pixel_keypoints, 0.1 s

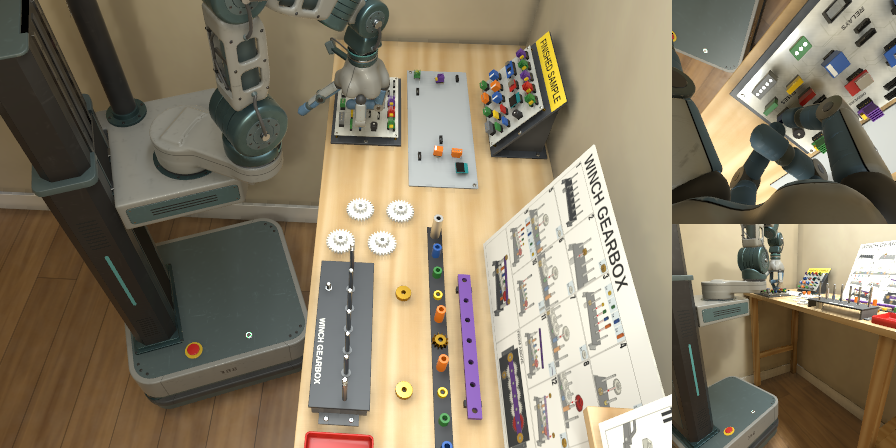R 54 -230 1259, 2 59 81, 100 5 -5, 84, tips 0 -126 136, 11 0 152, 0 -23 110, -11 0 152. Base. Camera 1725, -1 -59 -81

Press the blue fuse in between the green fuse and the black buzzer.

R525279502500342502548346502t500500500i486500491m500500500r514500492 B500500500
